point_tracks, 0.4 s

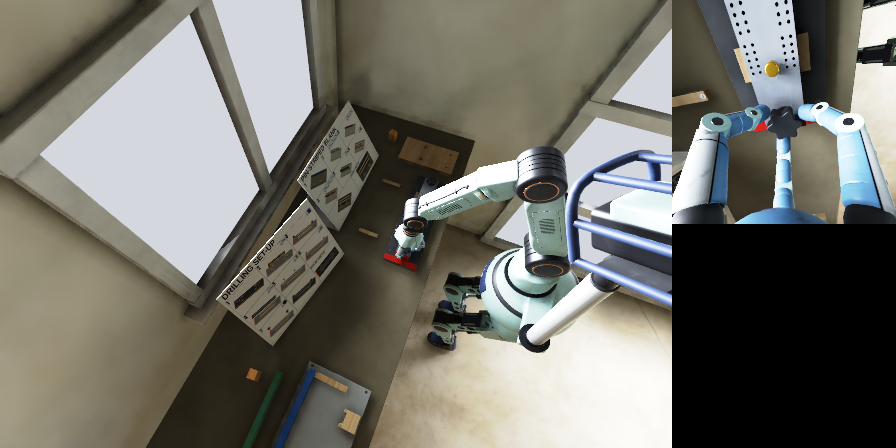R 253 89 1268, 4 47 88, 42 79 -45, 38, tips 0 -27 147, 24 14 146, -24 13 147. Base. Camera 1238, -3 -47 -88
0: (408.9, 232.5, 1.162)
1: (400.2, 240.8, 1.281)
2: (408.2, 253.9, 1.255)
3: (0.000, -0.027, 0.147)
4: (0.024, 0.014, 0.146)
5: (-0.024, 0.013, 0.147)
base: (0.000, 0.000, 0.000)

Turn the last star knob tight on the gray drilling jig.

0: (409.0, 232.5, 1.162)
1: (401.1, 243.0, 1.276)
2: (407.3, 251.6, 1.259)
3: (0.000, -0.020, 0.145)
4: (0.016, 0.009, 0.144)
5: (-0.014, 0.008, 0.144)
